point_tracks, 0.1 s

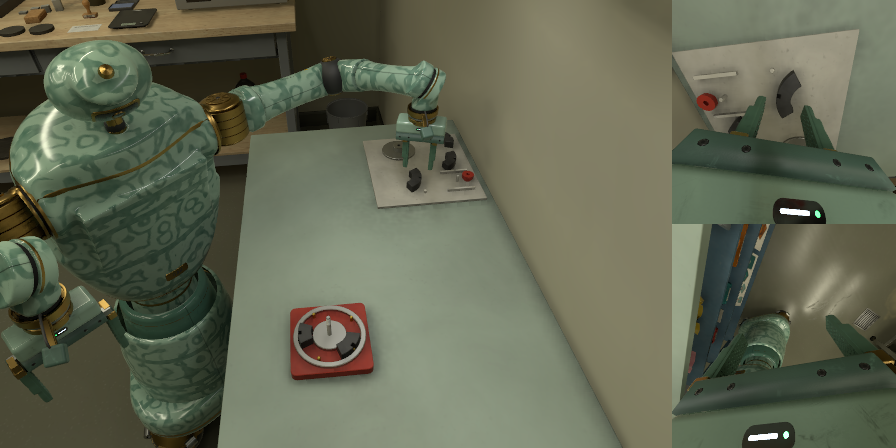R -379 212 710, 4 74 67, -68 51 -52, 110. L 203 -151 1164, 4 75 67, -97 -14 21, 50. Base. Camera 748, -4 -74 -67
0: (47.6, 315.0, 0.630)
1: (123.0, 336.3, 0.744)
2: (39.6, 393.9, 0.676)
10: (421.0, 118.2, 1.085)
11: (402.9, 160.1, 1.172)
12: (431.5, 163.3, 1.157)
base: (0.000, 0.000, 0.000)

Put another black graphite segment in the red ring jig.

0: (47.8, 315.1, 0.630)
1: (123.1, 336.4, 0.744)
2: (39.7, 394.0, 0.676)
10: (419.7, 126.2, 1.098)
11: (404.2, 167.3, 1.184)
12: (427.7, 169.8, 1.172)
